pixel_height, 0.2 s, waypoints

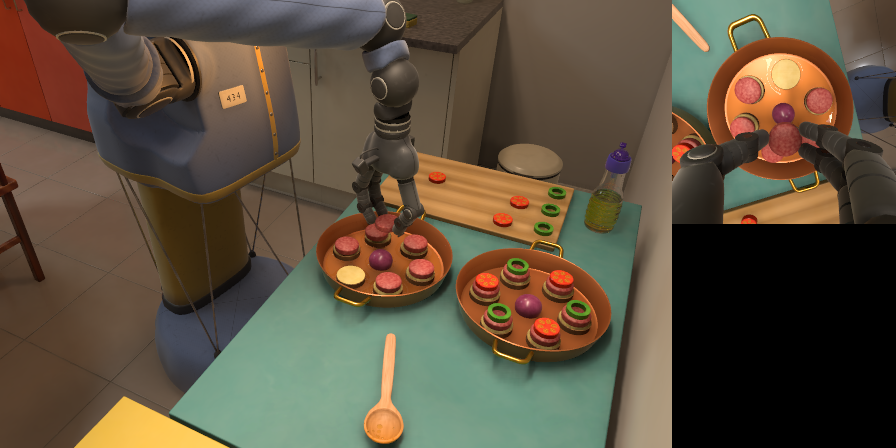R 93 626 880, 1 100 0, -63 0 78, 37, tips 0 -30 176, 15 28 178, -15 30 178. Base. Camera 729, 0 59 81, 100 0 0

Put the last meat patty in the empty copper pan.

R367230099499498500485t500504499i500497499m500496499 B500500500
